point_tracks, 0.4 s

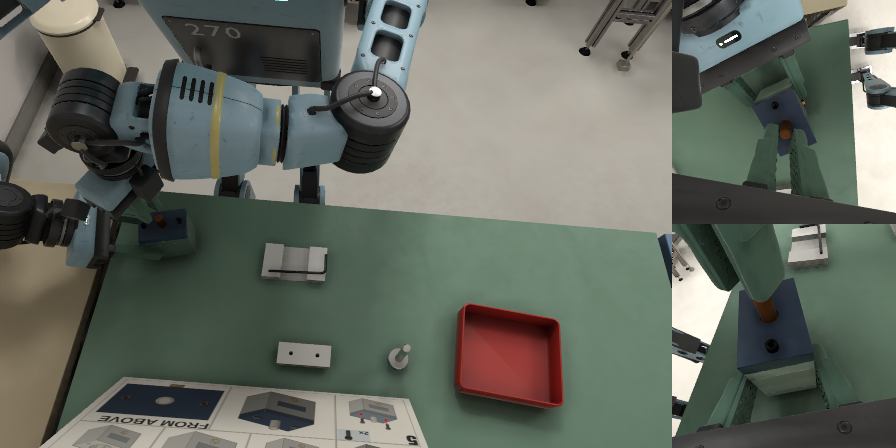R -295 22 771, 78 16 61, 17 88 -45, 48. L -275 -22 696, -4 47 88, 48 -77 43, 13. Base. Camera 740, 5 -46 -89
0: (71.2, 224.8, 0.698)
1: (153.6, 218.4, 0.787)
2: (153.4, 255.6, 0.756)
10: (117.7, 159.7, 0.590)
11: (154.5, 199.8, 0.703)
12: (140.2, 216.5, 0.689)
base: (0.000, 0.000, 0.000)

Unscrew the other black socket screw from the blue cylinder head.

0: (71.3, 224.5, 0.699)
1: (153.7, 220.8, 0.784)
2: (153.5, 252.5, 0.758)
10: (107.0, 161.0, 0.589)
11: (149.5, 207.9, 0.696)
12: (126.6, 210.9, 0.692)
